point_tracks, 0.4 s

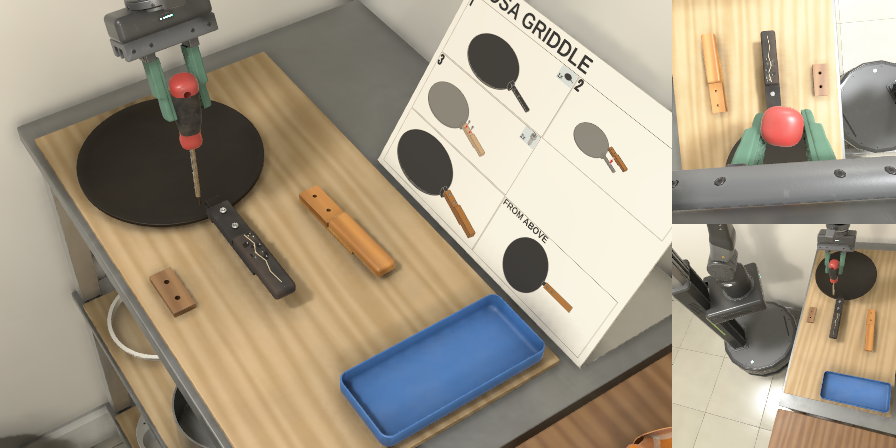R -174 -139 1174, 21 87 44, -84 39 -37, 33. Camera 996, 0 -68 -73
0: (153.7, 1.2, 1.121)
1: (204.5, 94.1, 1.184)
2: (163.4, 110.2, 1.164)

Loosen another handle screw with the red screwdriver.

0: (162.2, 1.7, 1.123)
1: (208.7, 95.8, 1.184)
2: (175.2, 108.9, 1.168)
